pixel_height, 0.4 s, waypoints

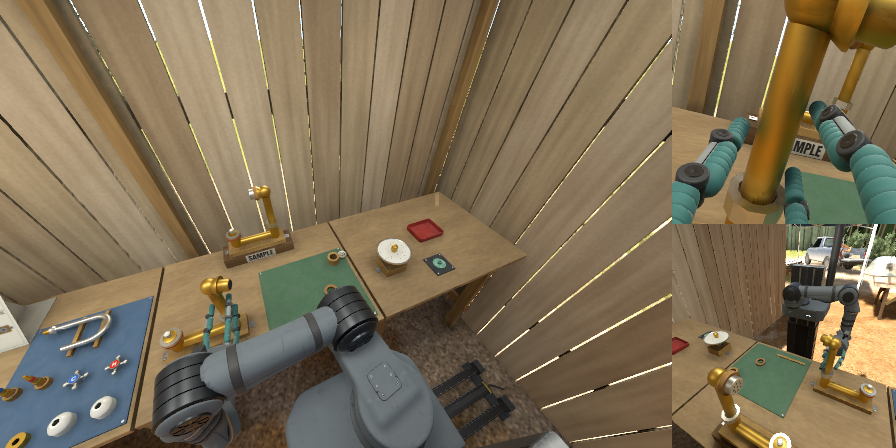R -346 653 361, -29 -5 96, 50 -86 11, 62. Base. Camera 810, 0 66 75, 100 0 0

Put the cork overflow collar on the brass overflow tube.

R224310162499500501500 B500500500
